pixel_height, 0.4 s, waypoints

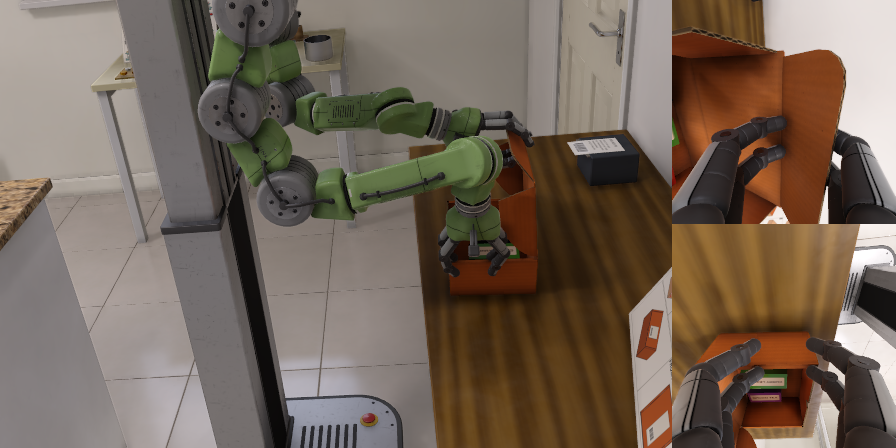R 173 763 1176, 3 96 29, -99 0 11, 49, tips 18 -33 147, 18 33 147, -18 34 147, -18 -32 147. L 290 613 1328, 93 37 -10, 36 -93 -4, 12, tips 19 23 148, 18 -5 141, -18 -5 141, -18 22 148. Base. Camera 849, -5 49 87, 99 11 0

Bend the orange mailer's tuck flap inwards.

R471267074498500500501t500501500i500500500m500494501r500503501 L516143247504500533515t500499499i500484505m500484505r500501499 B500500500
